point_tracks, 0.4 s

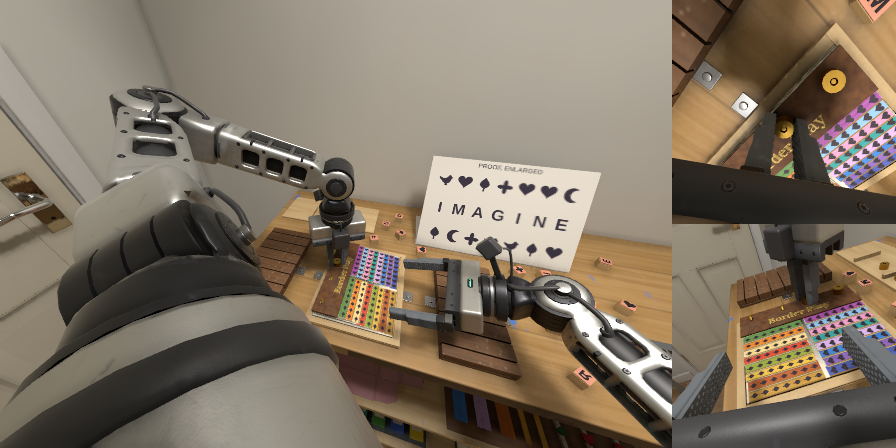R 127 116 418, -85 3 52, 42 -56 72, 110. L 2 84 527, 0 79 61, 98 -14 17, 18. Base. Head 57 38. Camera 434, 0 -79 -62
0: (479.7, 293.8, 0.356)
1: (395.5, 315.1, 0.372)
2: (409.4, 261.5, 0.465)
10: (335.9, 217.9, 0.454)
11: (343.7, 257.5, 0.531)
12: (328.0, 260.2, 0.524)
base: (0.000, 0.000, 0.000)
head: (0.995, 0.663)

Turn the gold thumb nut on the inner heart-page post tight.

0: (479.8, 293.9, 0.356)
1: (395.6, 315.1, 0.372)
2: (409.5, 261.5, 0.465)
10: (336.1, 217.9, 0.454)
11: (340.9, 261.4, 0.521)
12: (331.1, 256.3, 0.534)
